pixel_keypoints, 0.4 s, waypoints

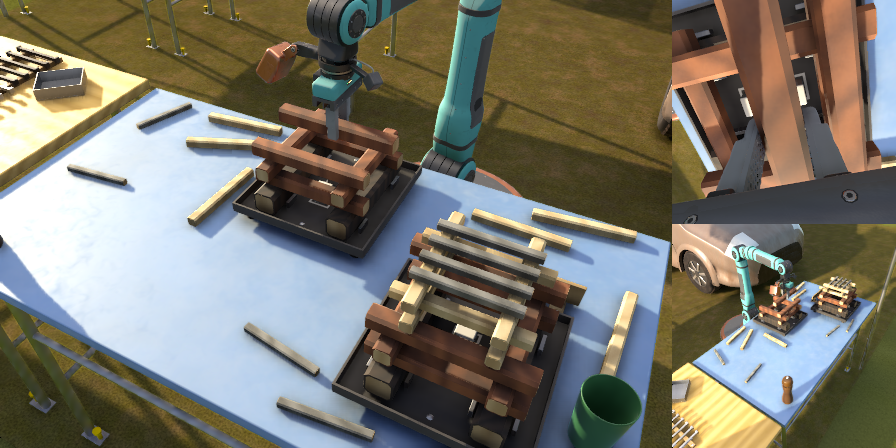R 5 -189 1136, 1 73 68, -48 60 -64, 32. Base. Camera 849, -1 -73 -68

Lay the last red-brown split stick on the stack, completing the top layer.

R511250579512325564508331583 B500500500
